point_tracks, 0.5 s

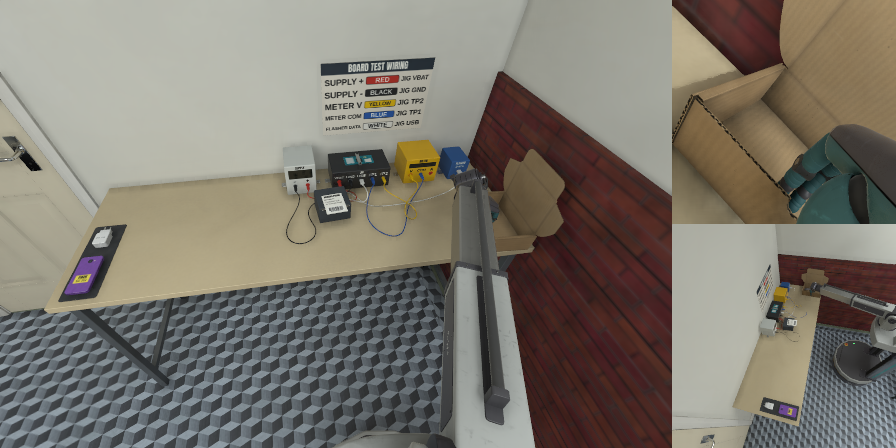R 507 -20 1133, 0 70 72, 97 -19 18, 24, tips 15 28 122, 21 67 123, 4 67 123, -12 68 120, -28 67 108. Base. Head 0 46. Camera 849, 0 -69 -72
0: (487.5, 192.0, 1.047)
1: (470.4, 218.7, 1.129)
2: (481.2, 216.5, 1.137)
3: (0.015, 0.028, 0.122)
4: (0.021, 0.067, 0.123)
5: (0.004, 0.067, 0.123)
6: (-0.012, 0.068, 0.120)
7: (-0.028, 0.067, 0.108)
base: (0.000, 0.000, 0.000)
head: (0.000, 0.804)

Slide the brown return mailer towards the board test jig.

0: (487.6, 192.0, 1.047)
1: (472.3, 218.3, 1.131)
2: (479.3, 216.8, 1.136)
3: (0.015, 0.036, 0.122)
4: (0.021, 0.059, 0.122)
5: (0.004, 0.057, 0.123)
6: (-0.012, 0.057, 0.120)
7: (-0.027, 0.059, 0.108)
head: (-0.002, 0.804)
